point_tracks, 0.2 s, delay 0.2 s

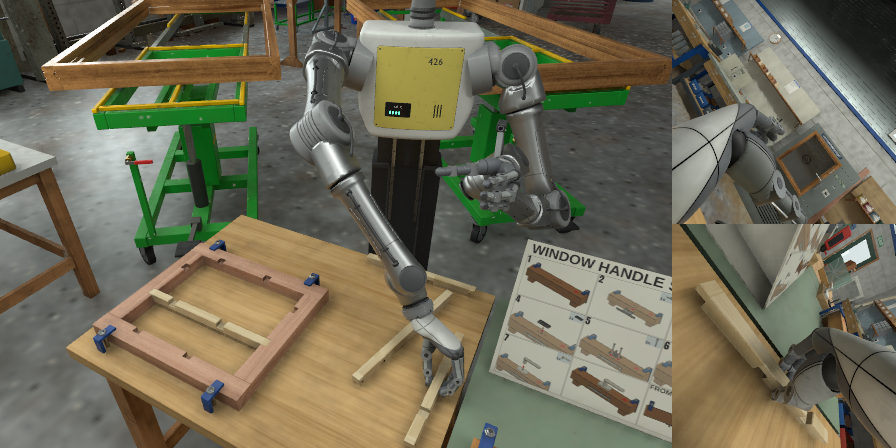R 206 328 944, -18 96 22, 88 26 -39, 15, tips 17 42 135, 26 74 136, 8 72 138, -11 77 131. L 221 -79 776, -91 9 -41, -41 -39 83, 104, tips 9 10 133, 25 -112 135, 6 -113 135, -11 -113 131. Base. Camera 821, 0 -83 -56
0: (446.7, 327.9, 0.918)
1: (425.2, 376.7, 0.951)
2: (441.5, 383.3, 0.938)
3: (0.017, 0.042, 0.135)
4: (0.026, 0.074, 0.136)
5: (0.008, 0.072, 0.138)
6: (-0.011, 0.077, 0.131)
10: (515.6, 174.0, 0.825)
11: (441.9, 166.8, 0.827)
12: (488.5, 188.6, 0.725)
13: (0.009, 0.010, 0.133)
14: (0.025, -0.112, 0.135)
15: (0.006, -0.113, 0.135)
16: (-0.011, -0.113, 0.131)
base: (0.000, 0.000, 0.000)

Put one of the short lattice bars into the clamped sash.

0: (447.8, 322.1, 0.908)
1: (429.1, 372.8, 0.939)
2: (438.7, 376.7, 0.931)
3: (0.019, 0.053, 0.131)
4: (0.026, 0.072, 0.136)
5: (0.007, 0.061, 0.134)
10: (515.9, 174.5, 0.825)
11: (442.1, 167.2, 0.827)
12: (488.8, 189.1, 0.725)
